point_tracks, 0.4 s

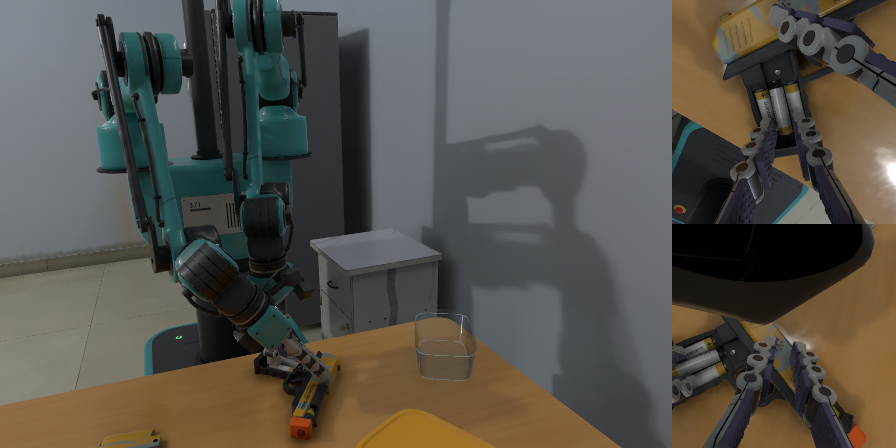R -33 237 793, 57 66 48, 46 22 -86, 18. L -106 230 869, 6 94 33, -42 32 -85, 19. Camera 483, -3 -97 -26
0: (269.1, 324.8, 0.736)
1: (310.4, 360.1, 0.810)
2: (320.1, 370.8, 0.777)
10: (270.3, 290.3, 0.829)
11: (271.3, 355.2, 0.853)
12: (282.4, 343.5, 0.886)

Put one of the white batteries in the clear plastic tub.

0: (270.2, 327.4, 0.738)
1: (311.2, 363.0, 0.811)
2: (320.9, 373.7, 0.779)
10: (270.3, 291.0, 0.830)
11: (272.8, 354.2, 0.858)
12: (280.9, 345.6, 0.882)
